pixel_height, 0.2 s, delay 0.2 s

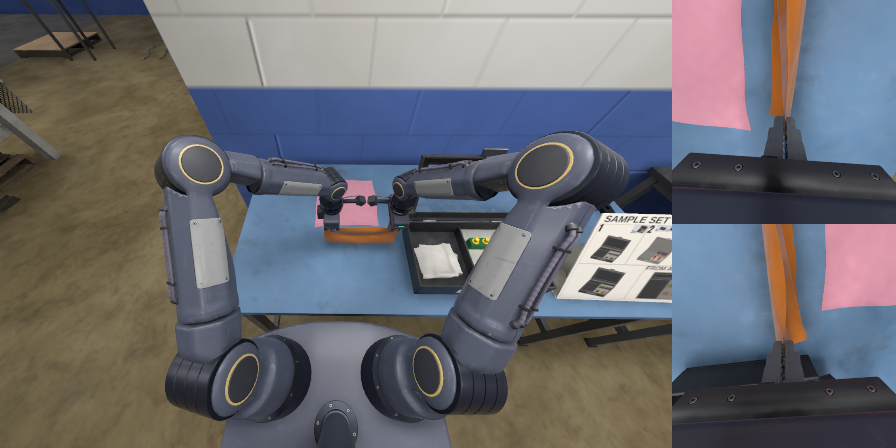R 192 641 440, 0 100 7, 1 -7 100, 2. L -13 640 441, 0 100 7, -1 7 -100, 2. Base. Head 0 54. Camera 744, 0 81 58, 100 0 0

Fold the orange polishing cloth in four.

R390234089506500500498 L331233090507500500498 B500500500 E499500
